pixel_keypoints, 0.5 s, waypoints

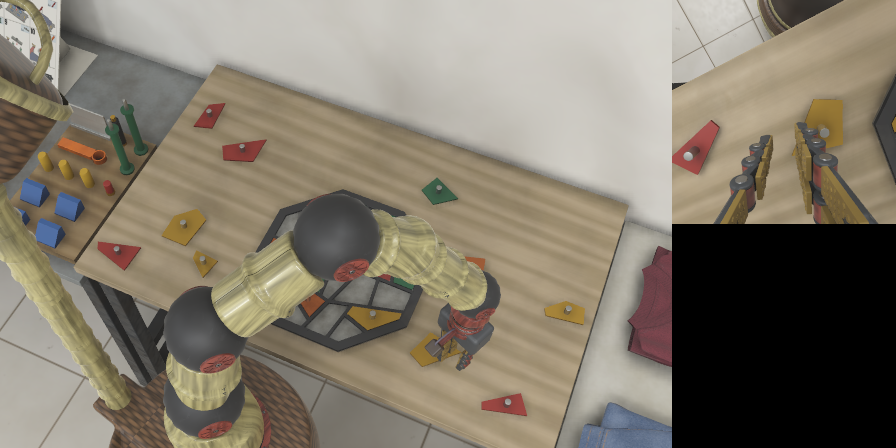R 234 260 1579, 0 52 86, -67 -63 38, 25. Base. Camera 1550, -1 -53 -85

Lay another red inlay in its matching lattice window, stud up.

R685721481681768481666742482 B500500500
